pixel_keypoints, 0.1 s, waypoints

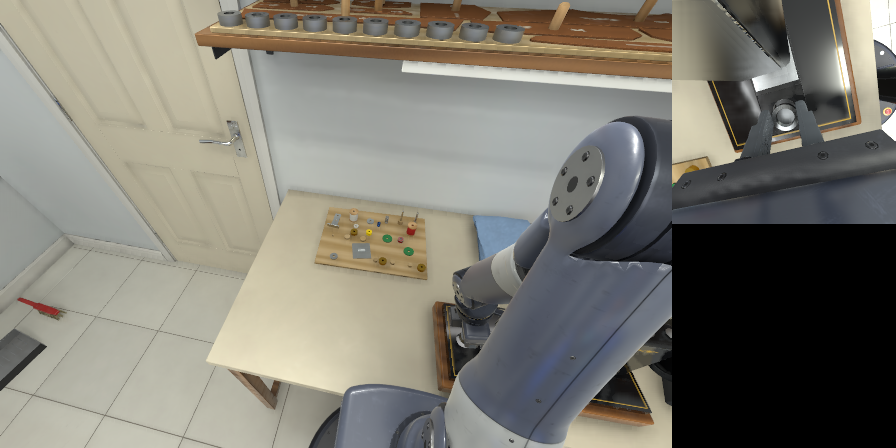R 315 261 655, 27 68 68, -16 73 -66, 30. Base. Camera 766, 0 -67 -74

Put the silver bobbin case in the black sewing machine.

R634631520629652514632679521 B500500500
